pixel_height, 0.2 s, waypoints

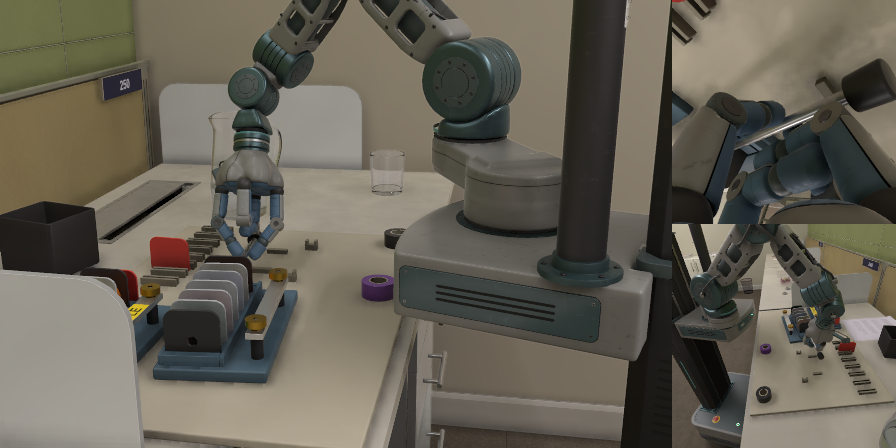R -148 419 1266, -4 90 -43, 100 0 -9, 5, tips 0 -12 157, -17 0 123, 0 12 158, 23 0 94. Base. Camera 480, 0 29 96, 100 1 0

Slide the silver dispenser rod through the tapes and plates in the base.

R244251062499500499495t500506497i493500488m500490495r501500504 B500500500
